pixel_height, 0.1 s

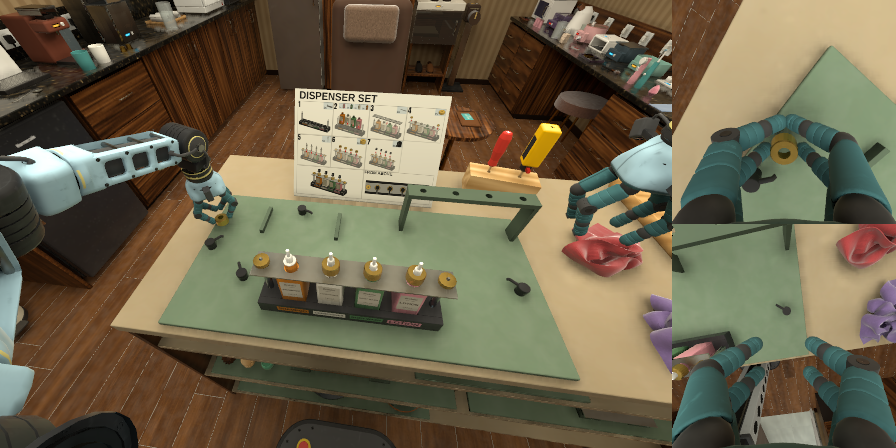R 398 289 259, 0 100 0, 96 0 -29, 43, tips 18 -30 131, 19 30 131, -19 30 131, -19 -30 131. L -318 502 491, -4 100 7, 87 0 49, 0, tips 19 8 127, 19 -5 126, -19 -21 131, -19 22 131. Base. Camera 547, 0 75 67, 100 0 0

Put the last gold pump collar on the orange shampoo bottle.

R601223258500500500501t500500500i500499500m500500500r500500500 L221210081499470498500t500499500i500502499m500519493r500481493 B500500500
